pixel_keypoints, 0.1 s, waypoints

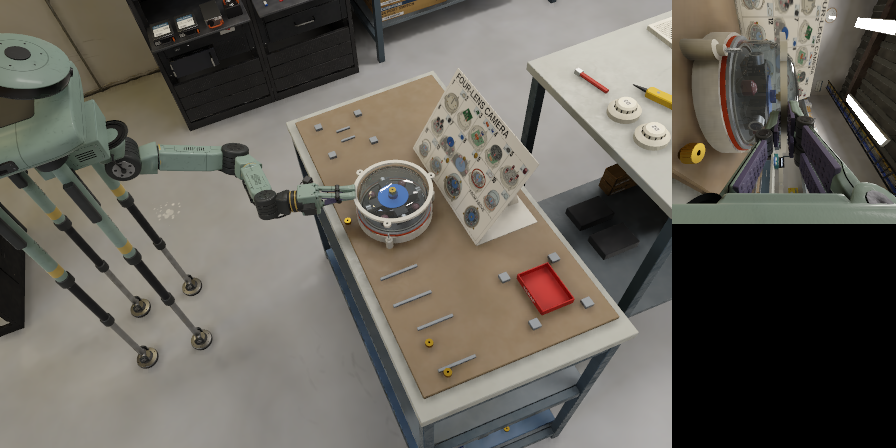R 41 -84 1553, 98 -12 -13, -18 -58 -79, 8. Base. Camera 1312, -14 -59 -80

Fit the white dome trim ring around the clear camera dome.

R473465503514459500512453505 B500500500
